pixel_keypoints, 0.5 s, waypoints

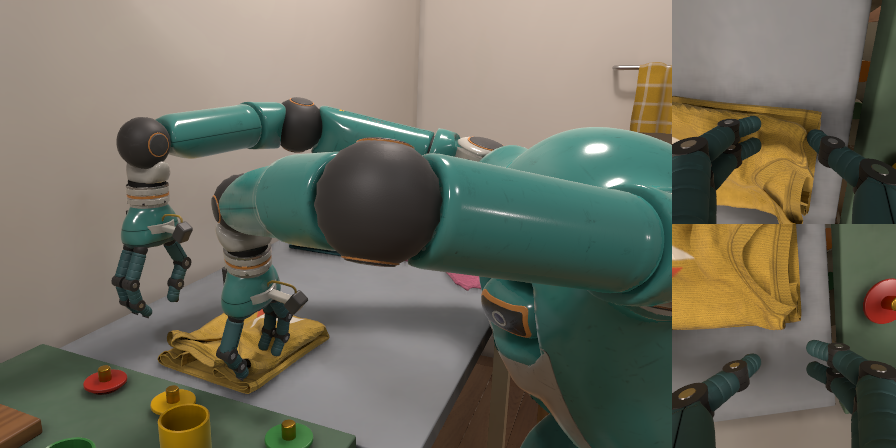R -269 113 875, 0 97 26, -55 21 -81, 43, tips 0 -31 145, 12 29 147, -12 29 147. L -110 182 804, 0 88 48, -54 40 -74, 43, tips 0 31 146, 12 -29 146, -12 -29 147. Base. Camera 425, -1 -97 -26

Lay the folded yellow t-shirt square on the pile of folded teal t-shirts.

R339524496363625504327651496t500495500i500505500m500505500 L425571512404702496438666508t500505500i500495500m500495500 B500500500
